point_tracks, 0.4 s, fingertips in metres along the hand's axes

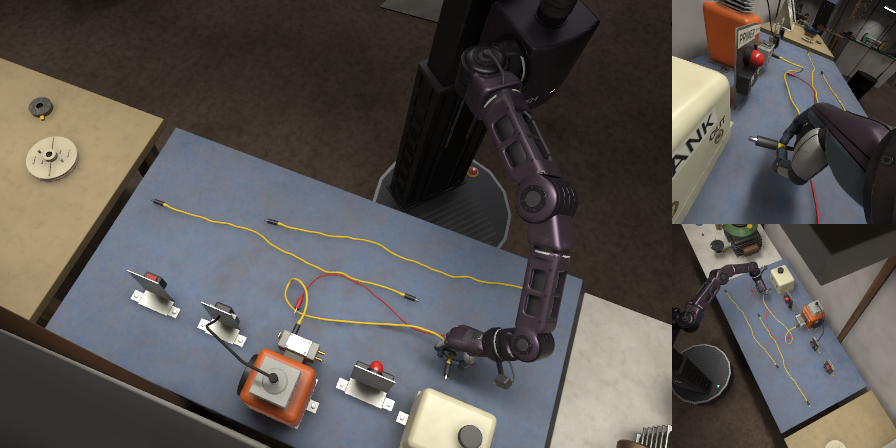R 234 288 1125, -23 65 73, -81 -54 22, 0, tips 14 30 91, 16 45 92, 5 37 55, -8 36 49, -18 35 44. Base. Camera 1197, 2 -42 -91
0: (470.0, 331.4, 1.038)
1: (450.5, 362.8, 1.123)
2: (442.3, 357.1, 1.127)
3 thumb: (0.014, 0.030, 0.091)
4 index: (0.016, 0.045, 0.092)
5 middle: (0.005, 0.037, 0.055)
6 ring: (-0.008, 0.036, 0.049)
7 little: (-0.018, 0.035, 0.044)
base: (0.000, 0.000, 0.000)

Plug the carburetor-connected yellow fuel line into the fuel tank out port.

0: (467.8, 341.2, 1.041)
1: (447.7, 376.0, 1.118)
2: (439.2, 370.4, 1.122)
3 thumb: (0.015, 0.035, 0.088)
4 index: (0.017, 0.041, 0.090)
7 little: (-0.017, 0.035, 0.044)
